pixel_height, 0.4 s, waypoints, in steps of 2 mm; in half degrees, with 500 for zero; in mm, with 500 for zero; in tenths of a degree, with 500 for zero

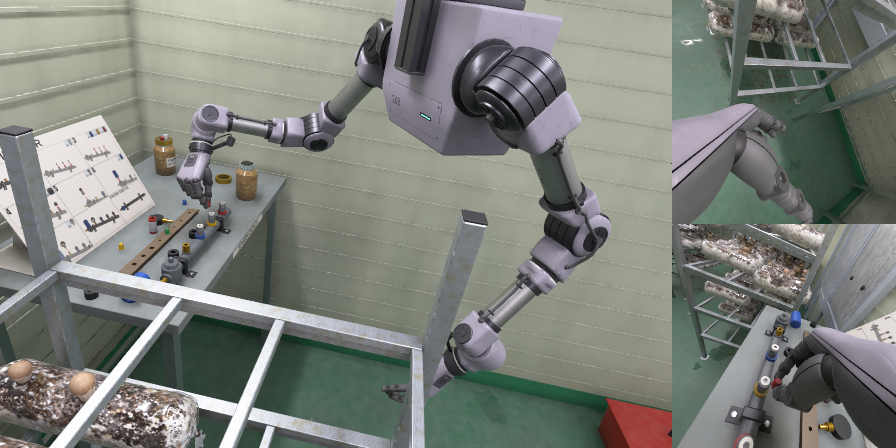R -298 565 1072, 25 97 -7, -31 2 -95, 0, tips 14 35 124, 21 56 126, 5 44 63, -12 42 56, -28 40 51. L 256 788 742, -56 44 70, 34 -64 69, 96, tips 15 12 123, 26 -105 124, 5 -106 125, -16 -106 122, -40 -102 103. Base. Camera 1546, 6 48 88, 99 -13 0

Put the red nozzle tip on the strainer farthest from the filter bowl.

R220193493500474499501t502510497i499490497m500500500r500500500l500500500 L397367379500500500500i500500500m500500500 B501500500
